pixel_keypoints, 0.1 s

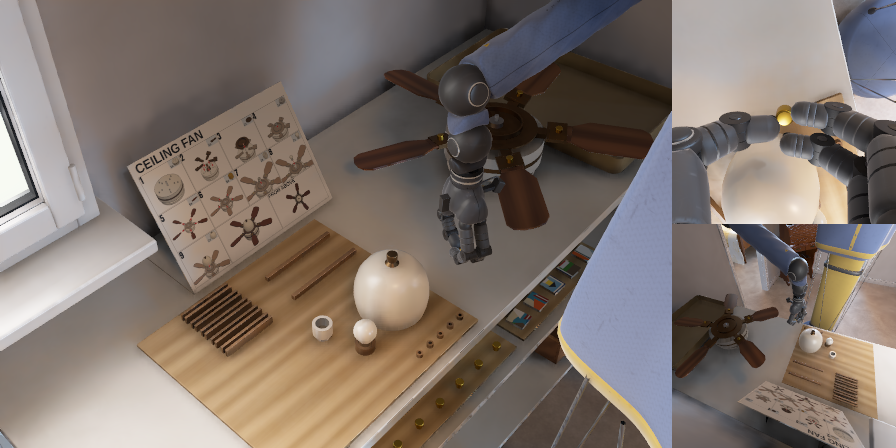R 245 55 1557, 3 76 65, 36 59 -72, 4, tips 0 -15 159, 15 15 161, -15 7 159. Base. Camera 1996, -3 -75 -66

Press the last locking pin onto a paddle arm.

R625431530619498526622506529t500505497i500493497m500500499 B500500500
